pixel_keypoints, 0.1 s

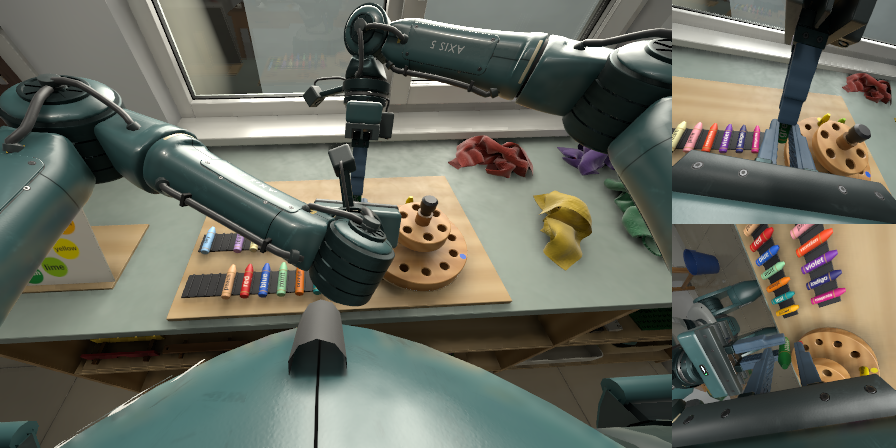R 35 -64 420, -7 94 32, 9 -32 94, 29. L 34 -32 422, 10 -31 94, 99 9 -7, 14. Base. Head -3 49. Camera 464, 0 -66 -75

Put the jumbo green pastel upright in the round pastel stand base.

R528323500520442520520438481 L517505500527471500511469500 B500500500
